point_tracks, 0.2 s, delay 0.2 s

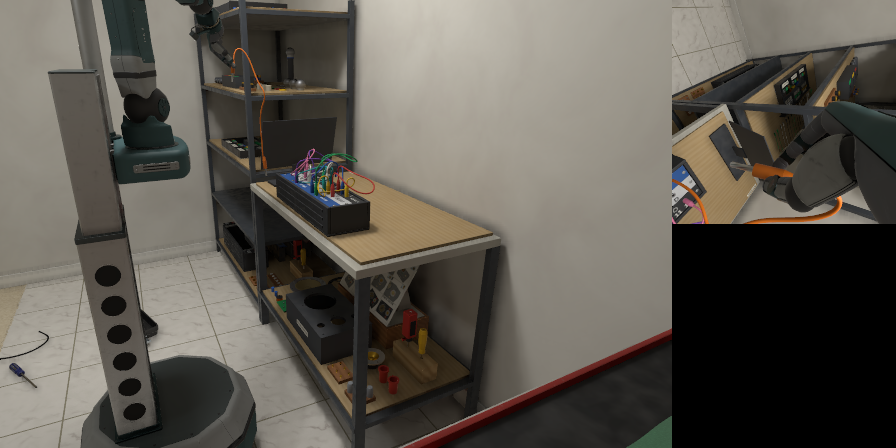R -370 -564 1572, 57 70 43, -46 -17 87, 1, tips 15 35 124, 16 57 125, 7 45 63. Base. Camera 1339, 0 -94 -35
0: (207.5, 34.9, 1.520)
1: (231.9, 64.1, 1.563)
2: (230.4, 65.0, 1.581)
3: (0.015, 0.035, 0.124)
4: (0.016, 0.057, 0.125)
5: (0.007, 0.045, 0.063)
base: (0.000, 0.000, 0.000)

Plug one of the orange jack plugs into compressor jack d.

0: (207.5, 34.9, 1.520)
1: (231.8, 64.1, 1.563)
2: (230.4, 64.9, 1.581)
3: (0.018, 0.056, 0.115)
4: (0.020, 0.036, 0.116)
